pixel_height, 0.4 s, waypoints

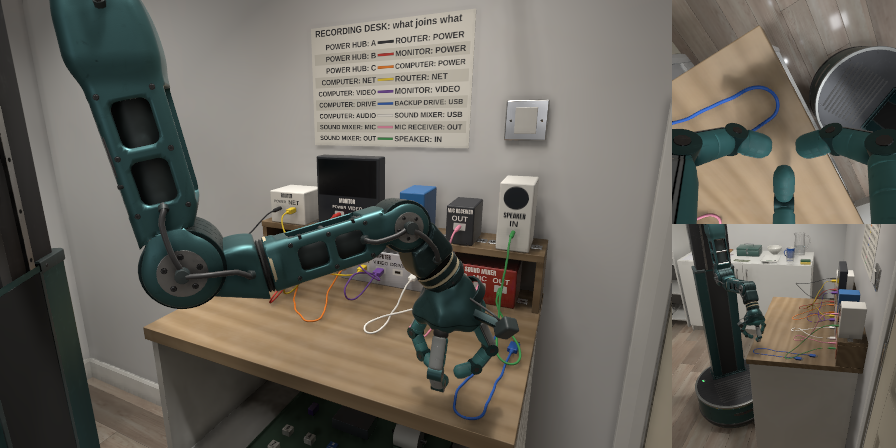R 147 378 545, 0 100 0, -100 0 -6, 24, tips 0 -20 136, 17 10 136, -18 10 136. Base. Camera 430, -1 26 97, 100 2 0

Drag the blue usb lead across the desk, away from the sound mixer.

R453406000499500499501t500500500i500500500m500500500 B500500500
